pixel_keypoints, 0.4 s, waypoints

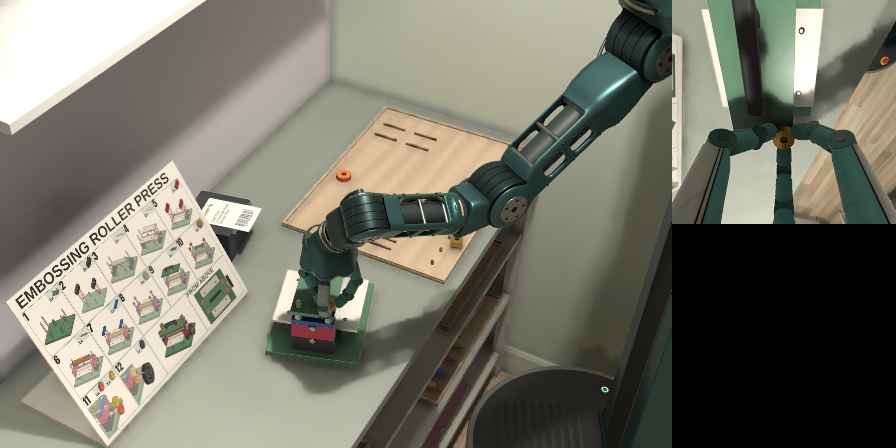R -13 137 1643, -1 76 65, 77 42 -48, 19, tips 0 -18 151, 15 9 151, -15 9 151. Base. Camera 1303, 1 -76 -65

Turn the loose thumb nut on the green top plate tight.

R492539500482607501501625499t500498499i502501500m498501501 B500500500
